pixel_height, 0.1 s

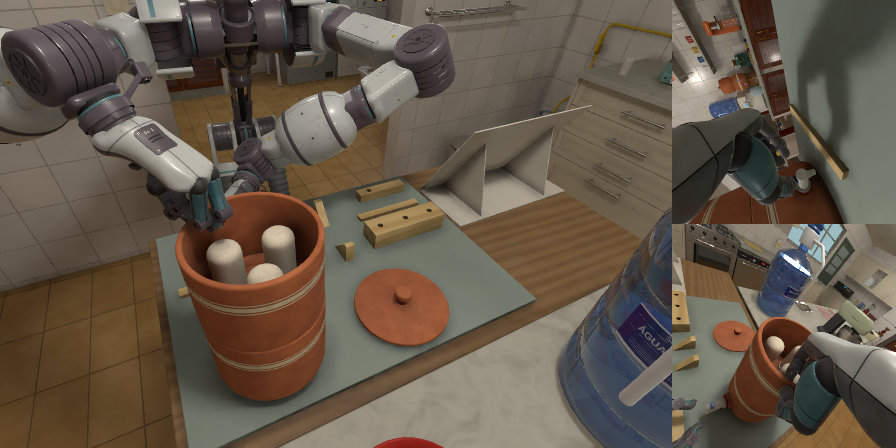R -199 359 417, 0 100 0, 91 0 -42, 0, tips 24 48 132, 27 71 135, 9 55 79. L -200 564 556, 41 34 -84, 91 -6 42, 33, tips 21 -31 153, 30 -85 154, 5 -84 155. Base. Camera 656, 1 64 77, 100 -2 0

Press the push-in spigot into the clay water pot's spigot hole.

R196225298500500500500t502514491i503485491m500500500 L223236144500503513519t500511500i500490500m500489500 B500500500
